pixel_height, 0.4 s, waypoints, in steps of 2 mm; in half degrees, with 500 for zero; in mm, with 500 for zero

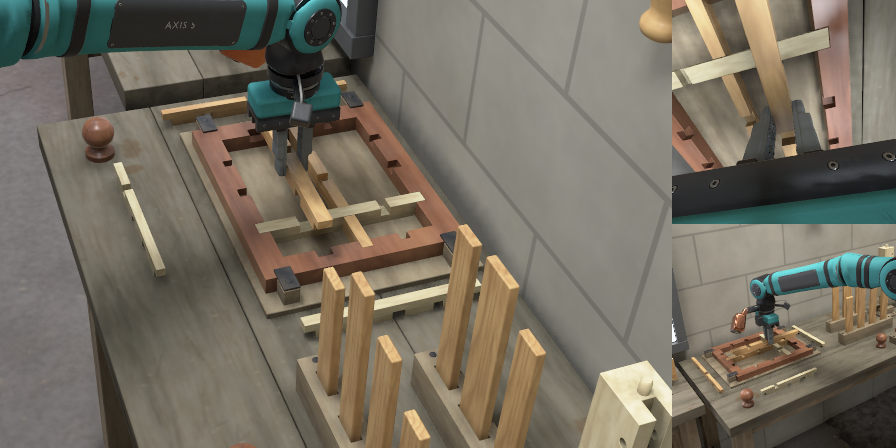R -13 873 1205, -1 100 0, -94 0 -34, 19. Camera 1662, 3 63 78, 100 -5 0

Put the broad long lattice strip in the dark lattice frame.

R292167389501498500481
